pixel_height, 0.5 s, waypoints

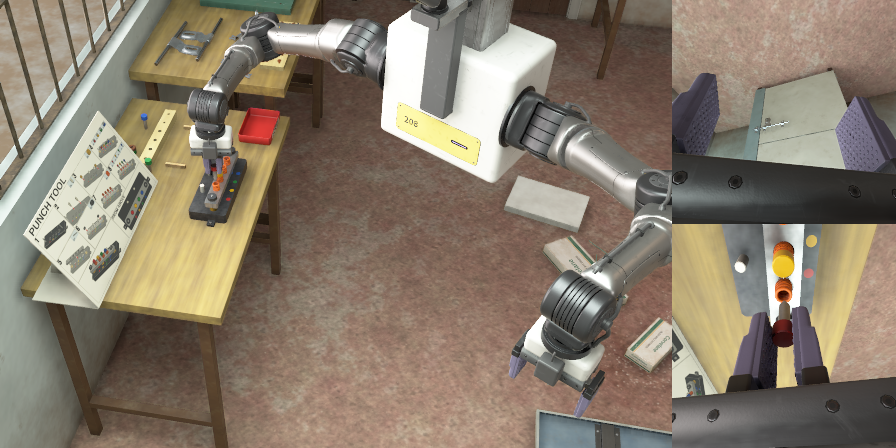R -265 1295 1525, 0 100 0, 100 0 1, 16. L 332 991 694, 0 100 0, 78 0 -62, 94. Base. Camera 1428, 2 70 72, 100 -2 0

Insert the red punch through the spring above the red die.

R213168121500500500484 L550383436 B500500500
